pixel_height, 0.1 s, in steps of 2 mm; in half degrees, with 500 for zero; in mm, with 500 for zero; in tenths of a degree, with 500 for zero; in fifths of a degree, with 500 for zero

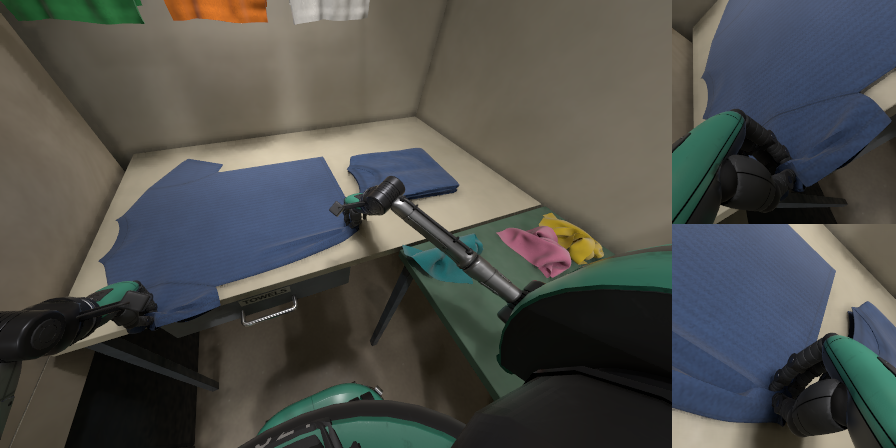R 61 489 451, 0 100 1, -34 -1 94, 0, tips 16 46 121, 24 57 126, 4 55 124, -12 52 122, -28 54 109. L -360 465 164, 2 100 -7, 35 -7 -93, 0, tips 15 -46 122, 19 -60 126, 3 -53 124, -12 -50 122, -28 -52 109. Base. Head -20 43. Camera 1346, 2 73 68, 100 -3 0

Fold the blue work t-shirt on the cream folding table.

R352225428500500500509t499486503i498504500m500507501r500509500l500508500 L148318440t504478488i500521492m501506497r500499500l500500500
